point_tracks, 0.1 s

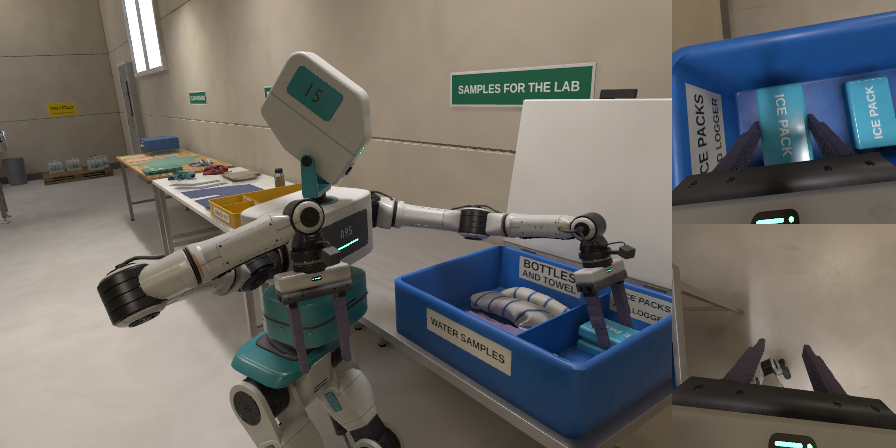R -19 242 871, 15 99 9, -93 17 -34, 69. L 654 257 1137, 24 97 -1, -85 20 -48, 85. Base. Camera 687, -7 -96 -28
0: (314.1, 293.0, 0.861)
1: (347.0, 351.7, 0.886)
2: (300.5, 364.8, 0.856)
10: (601.8, 283.1, 1.138)
11: (601.4, 340.2, 1.111)
12: (627.0, 326.1, 1.162)
base: (0.000, 0.000, 0.000)

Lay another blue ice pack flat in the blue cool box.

0: (313.8, 293.0, 0.861)
1: (346.8, 351.7, 0.886)
2: (300.2, 364.8, 0.856)
10: (601.7, 283.9, 1.139)
11: (602.4, 340.4, 1.114)
12: (626.0, 327.4, 1.161)
